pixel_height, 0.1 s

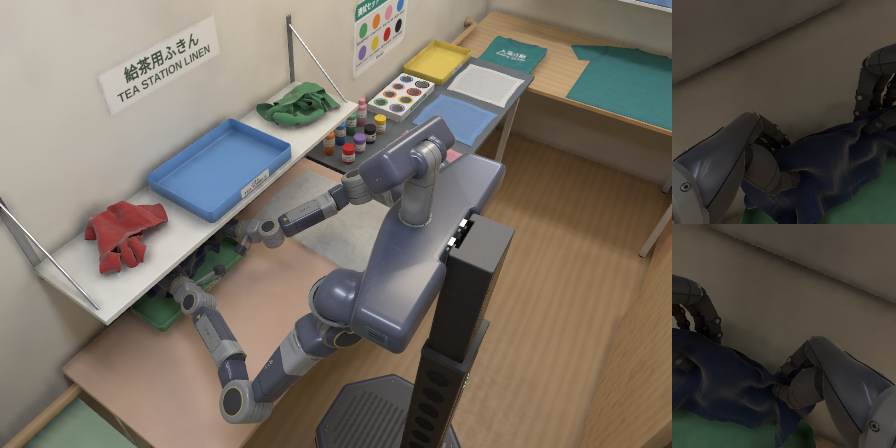R -406 1162 1066, -71 70 7, -62 -67 41, 1, tips 15 32 125, 21 47 125, 3 48 126, -12 47 121, -28 49 109. L -482 1163 951, -36 71 60, 62 67 -41, 33, tips 14 -13 125, 21 -61 126, 4 -61 125, -13 -61 123, -28 -56 109. Base. Camera 1279, 0 72 69, 100 0 0

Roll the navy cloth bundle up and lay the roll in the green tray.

R201237112499500499499t502516495i499492497m501496498r499500500l500500500 L168267112499500499486t502478496i500511496m500505499r500504499l500500500 B500500500
